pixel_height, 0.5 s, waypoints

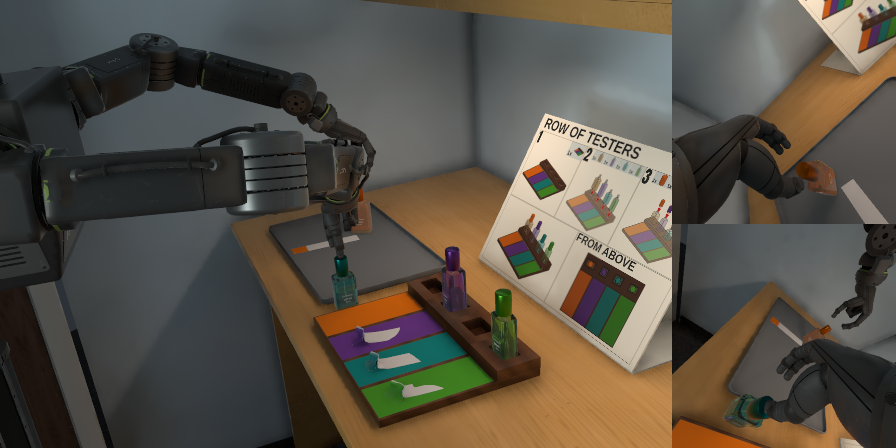R -54 493 1069, 3 100 -2, -14 2 99, 35, tips 13 14 104, 20 62 105, 5 62 105, -8 34 55, -18 33 50. L -11 453 1365, 0 100 0, -96 0 -29, 39, tips 13 -14 104, 20 -65 105, 5 -66 106, -8 -33 56, -18 -33 50. Base. Camera 604, -5 39 92, 99 12 0

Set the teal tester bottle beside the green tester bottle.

R339250112502500500497t500504500i500500500m500500500r500500500l500500500 L355168152500500500500t500500500i500500500m500500500r500500500l500500500 B500500500
